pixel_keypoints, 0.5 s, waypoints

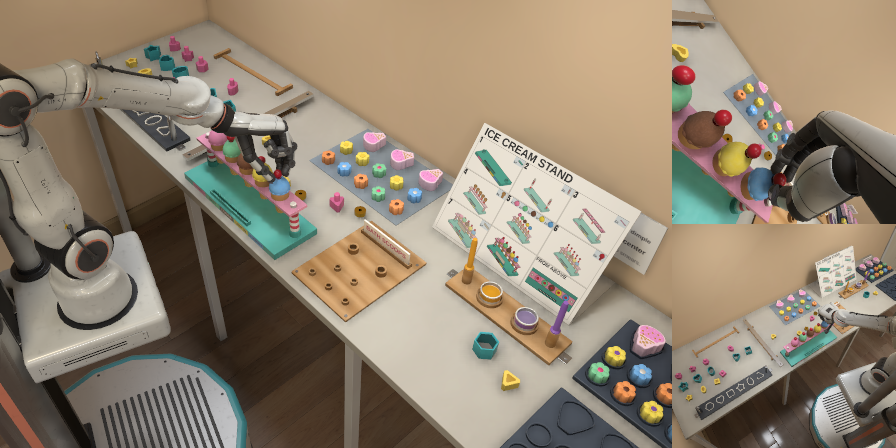R -144 -128 1565, 32 81 49, 74 -53 40, 14, tips 21 47 177, 34 82 178, 9 82 178, -14 59 85, -30 57 77. Base. Camera 1204, 0 -71 -70

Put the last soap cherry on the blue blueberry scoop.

R421354500433426499446413501t500496500i500504500m500503500r500500500l500500499 B500500500
